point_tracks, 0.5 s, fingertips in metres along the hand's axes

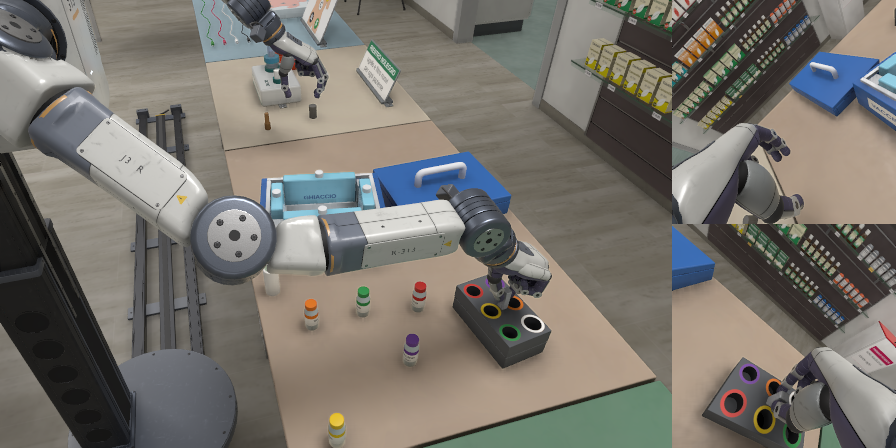R 282 114 857, 1 77 64, 93 -24 27, 0, tips 15 36 124, 16 58 125, 6 44 71, -10 40 63, -21 39 57. L -78 -312 1222, 1 77 64, -100 6 -6, 52, tips 15 -13 125, 24 -80 125, 6 -80 125, -10 -40 66, -21 -39 59. Base. Camera 728, -1 -77 -64
0: (521.1, 237.5, 0.780)
1: (500.0, 293.5, 0.855)
2: (510.2, 290.2, 0.860)
3 thumb: (0.015, 0.036, 0.124)
4 index: (0.016, 0.058, 0.125)
5 middle: (0.006, 0.044, 0.071)
6 ring: (-0.010, 0.040, 0.063)
7 little: (-0.021, 0.039, 0.057)
10: (299.1, 40.1, 1.145)
11: (286.5, 91.4, 1.219)
12: (316.9, 90.1, 1.224)
13 thumb: (0.015, -0.013, 0.125)
14 index: (0.024, -0.080, 0.125)
15 middle: (0.006, -0.080, 0.125)
16 ring: (-0.010, -0.040, 0.066)
17 little: (-0.021, -0.039, 0.059)
base: (0.000, 0.000, 0.000)

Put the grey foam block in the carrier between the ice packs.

0: (504.7, 192.8, 0.760)
1: (484.9, 254.7, 0.833)
2: (494.6, 250.6, 0.841)
3 thumb: (0.016, 0.047, 0.120)
4 index: (0.017, 0.047, 0.122)
5 middle: (0.006, 0.044, 0.066)
6 ring: (-0.010, 0.040, 0.058)
7 little: (-0.021, 0.039, 0.053)
10: (299.1, 40.0, 1.145)
11: (286.5, 91.4, 1.219)
12: (316.8, 90.0, 1.224)
15 middle: (0.007, -0.081, 0.125)
16 ring: (-0.010, -0.040, 0.065)
17 little: (-0.021, -0.040, 0.059)
